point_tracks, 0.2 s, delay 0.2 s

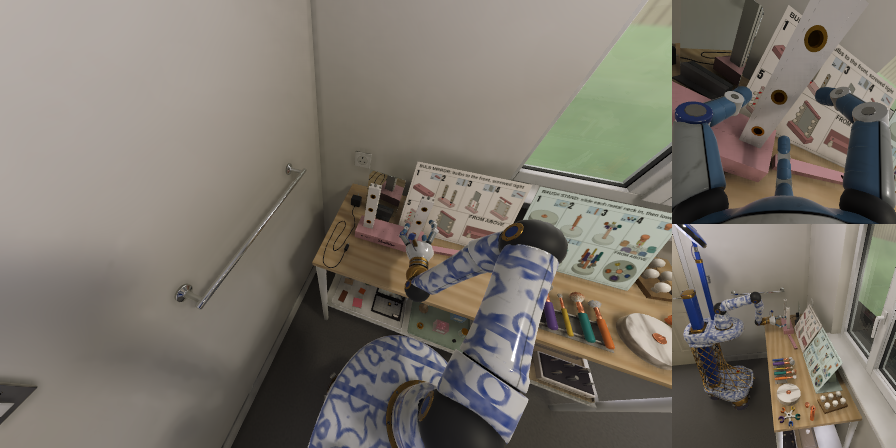R 319 21 841, 29 -71 65, 96 22 -18, 80, tips 0 -49 147, 41 24 146, -41 24 147. Base. Head 22 50. Camera 810, 0 -64 -77
0: (418.3, 253.9, 0.763)
1: (406.3, 225.5, 0.850)
2: (433.6, 231.5, 0.832)
3: (0.000, -0.049, 0.147)
4: (0.041, 0.024, 0.146)
5: (-0.041, 0.024, 0.147)
base: (0.000, 0.000, 0.000)
head: (0.385, 0.871)

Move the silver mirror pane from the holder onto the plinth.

0: (418.2, 256.3, 0.757)
1: (406.1, 227.4, 0.844)
2: (433.7, 233.5, 0.826)
